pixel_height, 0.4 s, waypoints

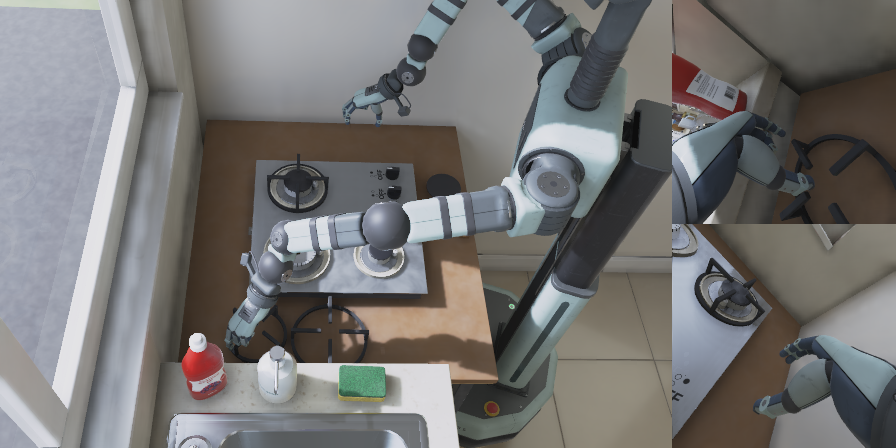R 150 1269 1227, 0 100 -1, -99 0 14, 65, tips 13 1 105, 20 78 105, 5 79 105, -9 34 55. L -117 1359 659, 0 100 0, 62 0 79, 44, tips 13 -1 104, 13 -77 105, 5 -37 62, -8 -34 56. Base. Camera 1429, 5 81 58, 100 -6 0

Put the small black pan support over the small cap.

R362120160500500500501t500500500i500500500m500500500r500500500 L242339047500499500501t500500500i500500500m500500500r499500500 B500500500
